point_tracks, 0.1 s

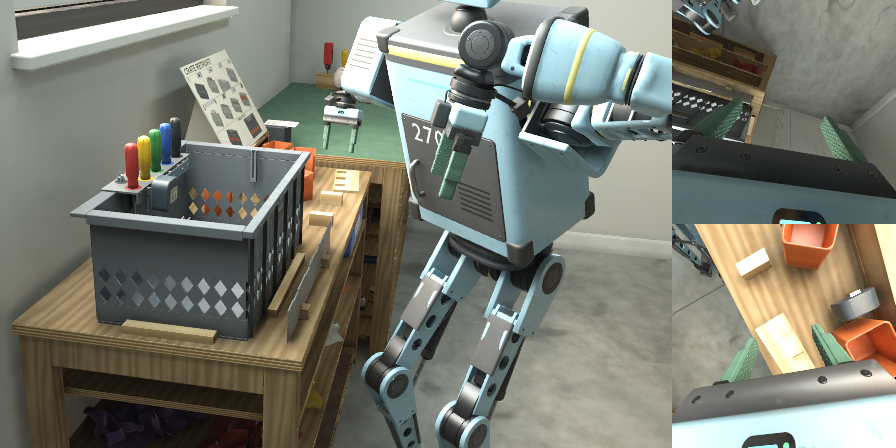R 8 -237 2213, -14 99 9, -93 -17 32, 75. L 165 -70 1106, -26 90 35, -3 36 -93, 110. Base. Camera 703, 5 -93 -36
0: (343.1, 107.6, 2.202)
1: (351.9, 148.4, 2.198)
2: (323.3, 144.4, 2.228)
10: (467.0, 102.9, 1.064)
11: (446.9, 190.7, 1.045)
12: (437.6, 165.6, 1.167)
base: (0.000, 0.000, 0.000)

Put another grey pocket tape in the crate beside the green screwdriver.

0: (343.0, 107.7, 2.204)
1: (351.7, 148.6, 2.199)
2: (323.1, 144.5, 2.229)
10: (467.1, 102.4, 1.065)
11: (447.0, 189.9, 1.046)
12: (437.7, 165.1, 1.168)
base: (-0.017, -0.014, 0.041)
